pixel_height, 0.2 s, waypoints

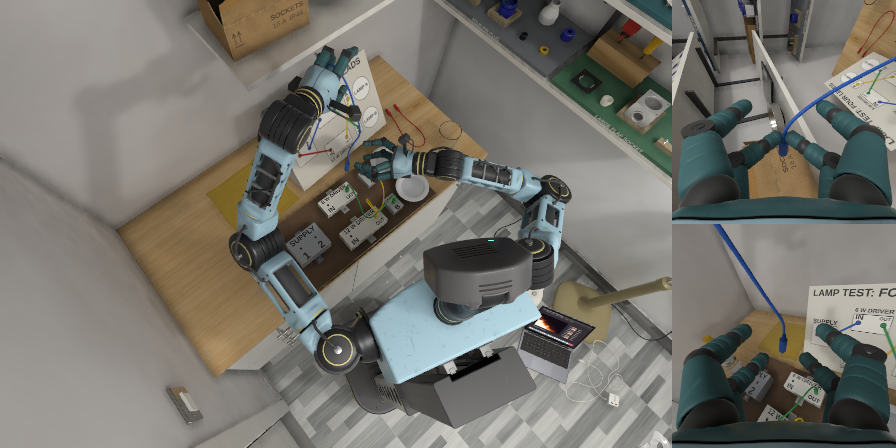R 80 919 535, -93 27 24, 30 23 93, 66, tips 19 -41 131, 19 41 131, -19 25 131, -19 -25 131. L 8 601 554, 39 34 86, -22 94 -27, 66, tips 19 41 131, 19 -41 131, -19 -9 126, -19 9 126. Base. Camera 1260, 0 94 35, 100 0 0

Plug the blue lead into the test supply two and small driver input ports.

R352157336495501502501t500500499i500500500m500500500r500500500 L338067659500500500500t500500500i500500500m500513493r500487493 B500500500
